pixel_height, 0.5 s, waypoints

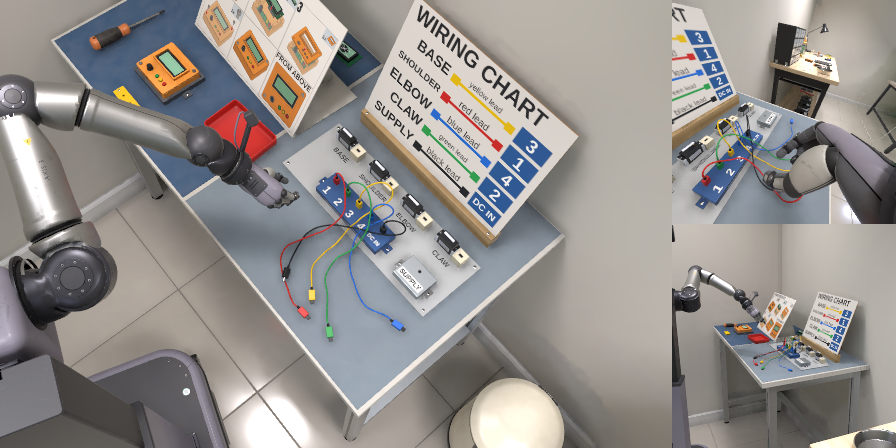R -65 1097 582, 43 81 39, 60 7 -80, 12, tips 13 22 104, 13 56 105, 5 36 62, -8 34 55. Base. Camera 1286, 2 91 42, 100 -2 0

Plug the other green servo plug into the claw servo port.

R318193224597583477499t500500500i500500500m500500500r500500500
